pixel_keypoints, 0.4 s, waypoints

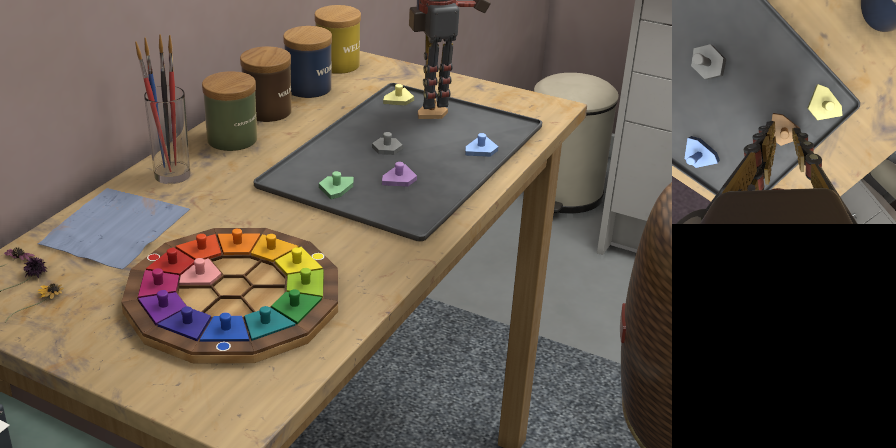R 177 -240 1936, 0 84 53, -23 -52 82, 27. Base. Camera 1721, 0 -85 -53

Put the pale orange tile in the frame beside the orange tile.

R599217502599316502591300502 B500500500
